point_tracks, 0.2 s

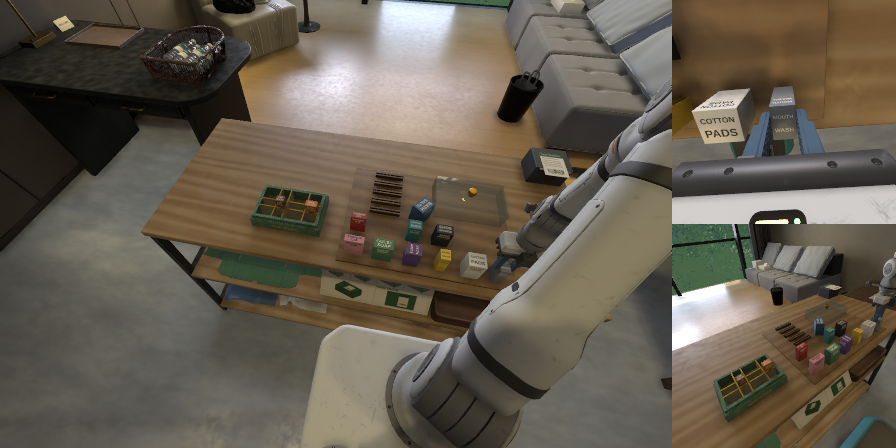R 454 111 767, 0 57 82, 98 16 -12, 27. Base. Camera 770, 0 -57 -82
0: (528.9, 241.2, 0.669)
1: (494.9, 262.9, 0.770)
2: (513.3, 266.0, 0.765)
base: (0.000, 0.000, 0.000)

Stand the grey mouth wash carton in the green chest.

0: (529.0, 241.2, 0.669)
1: (495.6, 263.0, 0.770)
2: (512.6, 265.9, 0.765)
